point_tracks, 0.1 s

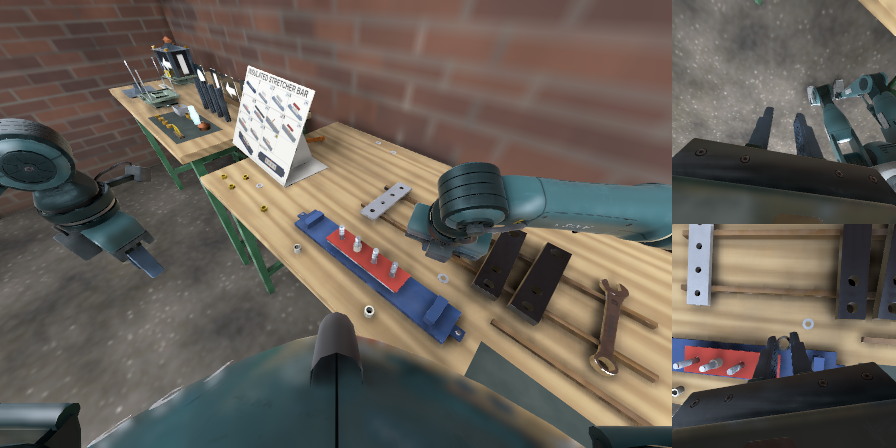R 191 46 437, 21 36 91, 88 34 -34, 18. L -329 71 390, 0 69 72, 89 33 -31, 29. Base. Head 0 46. Camera 457, 0 -70 -72
0: (448.7, 224.9, 0.328)
1: (423.4, 243.2, 0.443)
2: (443.1, 250.4, 0.431)
10: (92.3, 214.0, 0.303)
11: (154.9, 269.4, 0.382)
12: (137.0, 258.4, 0.398)
base: (0.000, 0.000, 0.000)
head: (0.002, 0.801)

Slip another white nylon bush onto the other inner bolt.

0: (416.7, 226.9, 0.327)
1: (400.9, 245.9, 0.440)
2: (411.2, 249.0, 0.435)
10: (92.5, 214.3, 0.304)
11: (155.1, 269.6, 0.382)
12: (137.2, 258.6, 0.398)
